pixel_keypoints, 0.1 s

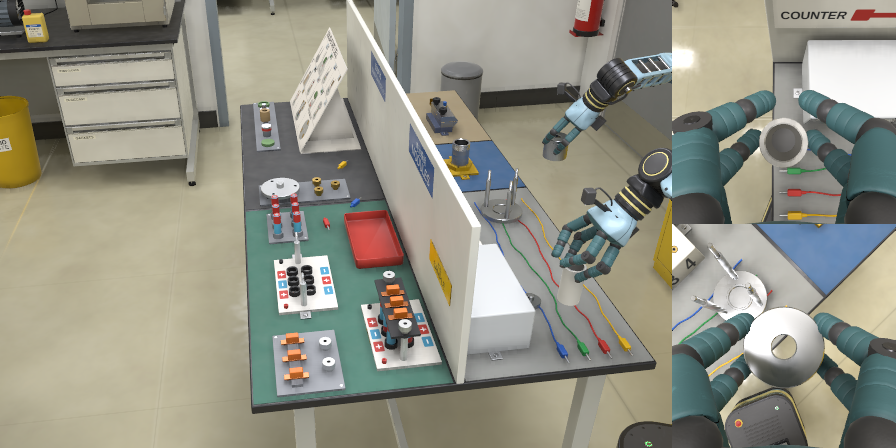R 558 -211 1764, -39 57 72, 59 -45 67, 42, tips 19 -29 131, 19 29 131, -19 31 130, -19 -31 131. L 417 69 1252, -62 70 35, -12 -53 84, 16, tips 19 18 129, 19 -14 128, -19 -25 131, -19 25 131. Base. Camera 980, -2 -84 -53

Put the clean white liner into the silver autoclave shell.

R749324500715379503722369497t500512498i501477493m501473492r501528491 L781485500727548498734562502t500500500i500500500m500513497r500487497 B501495502
